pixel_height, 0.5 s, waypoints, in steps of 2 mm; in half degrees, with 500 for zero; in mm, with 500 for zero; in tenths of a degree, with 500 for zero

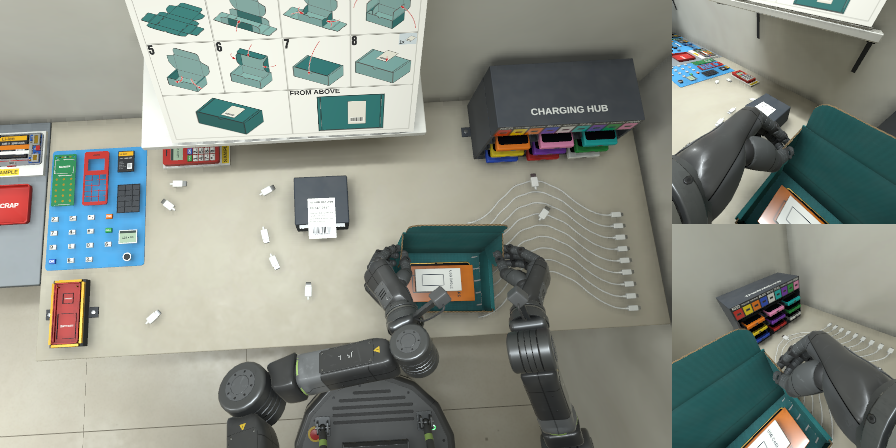R 327 997 160, -39 71 58, 83 0 56, 0, tips 19 41 123, 21 57 127, 4 52 125, -12 48 120, -28 50 110. L 127 997 161, 40 71 58, 82 1 -57, 0, tips 18 -43 123, 19 -58 126, 4 -54 125, -12 -49 120, -28 -51 109. Base. Camera 1984, 0 98 22, 100 0 0

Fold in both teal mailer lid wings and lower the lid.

R495260490505495501500t493519491i498479492m501494497r499499500l500500500 L404262490504502499500t494480490i501521491m501507497r501501499l500499500 B500500500
